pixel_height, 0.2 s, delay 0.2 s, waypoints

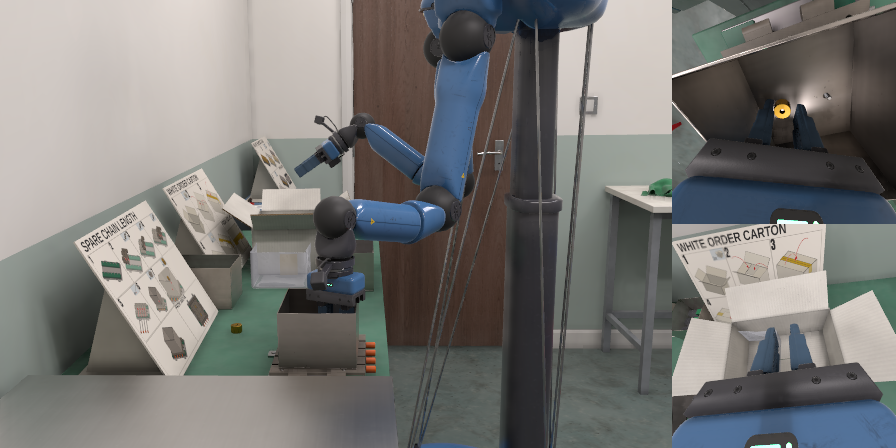R -108 246 2041, -82 57 -6, -7 0 100, 19. L -6 451 1209, 0 100 0, -87 0 49, 29. Base. Camera 512, 0 19 98, 100 1 0

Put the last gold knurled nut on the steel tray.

R299170266500500500500 L336319096501500500500 B500500500
